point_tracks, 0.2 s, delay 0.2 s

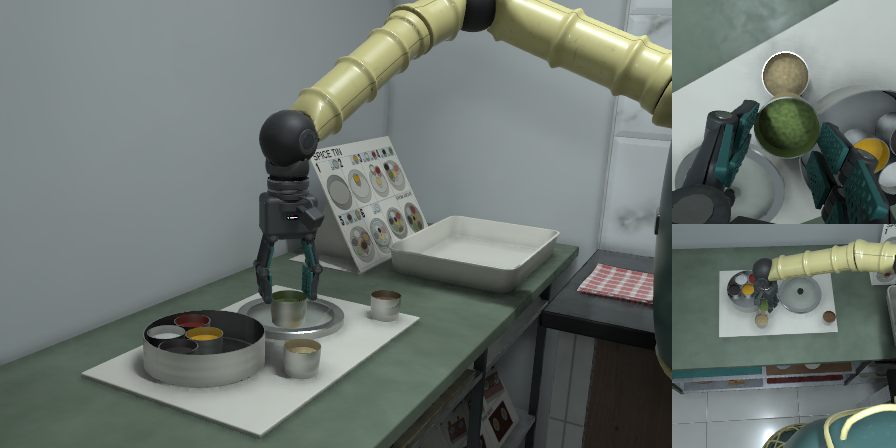R -75 98 1150, -2 97 24, -96 5 -29, 57. Base. Camera 498, 4 -97 -23
0: (287.1, 210.9, 1.122)
1: (310.4, 284.3, 1.161)
2: (262.2, 287.9, 1.139)
base: (0.000, 0.000, 0.000)

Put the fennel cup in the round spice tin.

0: (227.0, 218.9, 1.074)
1: (249.9, 294.0, 1.118)
2: (204.6, 300.3, 1.086)
